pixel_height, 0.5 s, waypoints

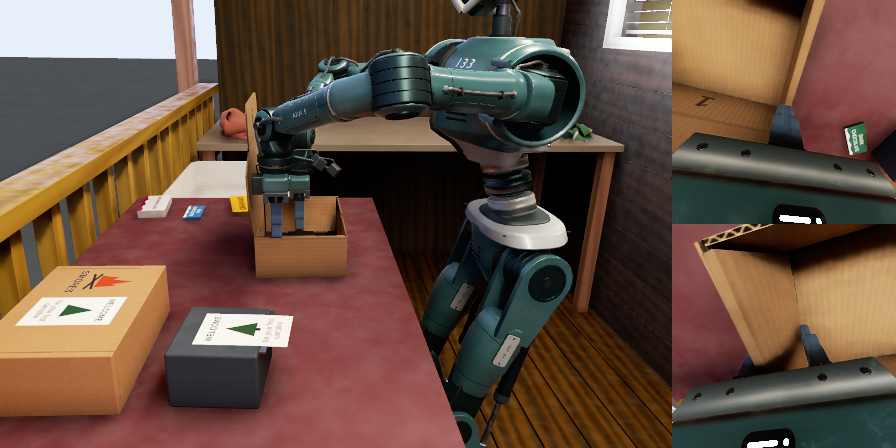R -83 442 1293, 0 100 2, 6 2 -100, 44. L -112 375 1034, -1 100 1, 8 1 -100, 0. Base. Camera 476, 0 33 94, 100 -1 0

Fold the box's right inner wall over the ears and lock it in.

R298221028504500500495 L276235091500500499501 B500500500
